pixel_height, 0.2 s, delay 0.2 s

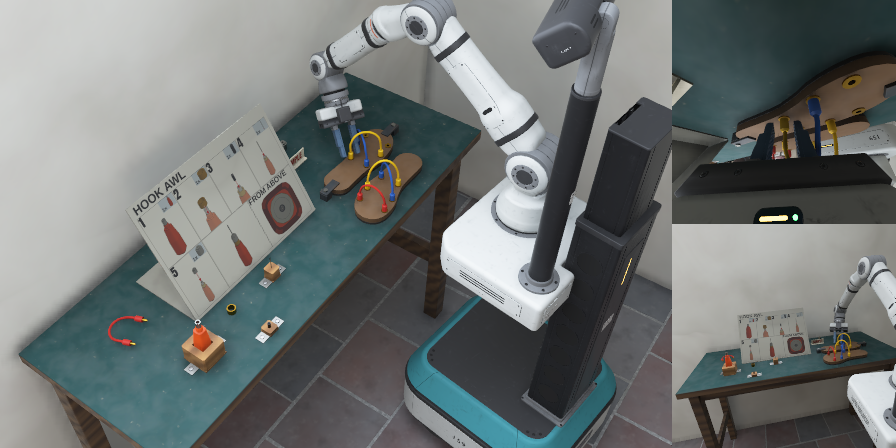R 11 1443 1591, 25 78 -57, 92 -1 39, 27. Base. Camera 1486, -1 73 68, 100 2 0

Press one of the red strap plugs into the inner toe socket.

R342130089506500503503
